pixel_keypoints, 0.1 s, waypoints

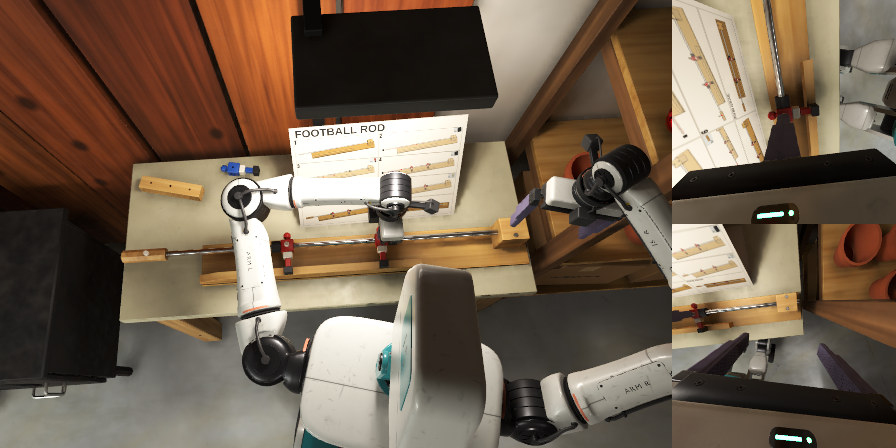R 437 4 970, 0 34 94, 98 18 -6, 128. L 115 24 1166, 0 34 94, 7 94 -34, 0. Base. Camera 1216, 0 -34 -94

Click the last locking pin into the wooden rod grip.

L551488500546519500545507500 B500500500
